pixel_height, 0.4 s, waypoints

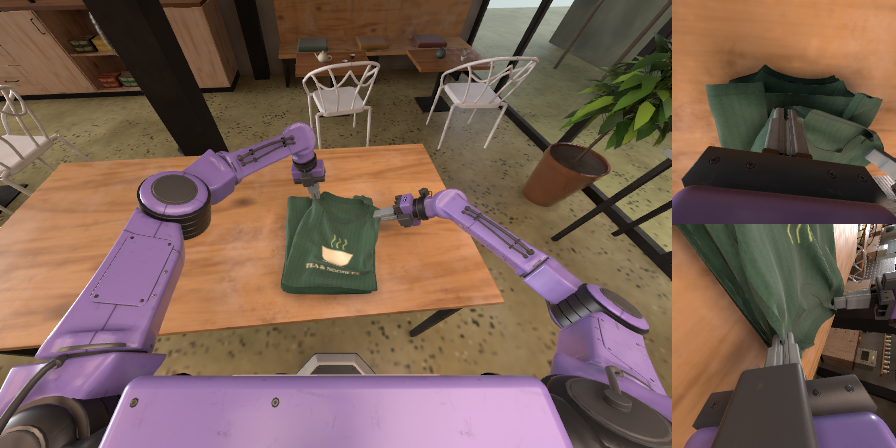R 138 576 446, -77 58 26, -55 -82 19, 4. L -69 557 524, 14 99 0, 99 -14 -3, 4. Base. Head 0 54. Camera 673, 0 81 58, 100 0 0

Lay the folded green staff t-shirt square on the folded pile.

R377209109500493500502 L312191124500499484502
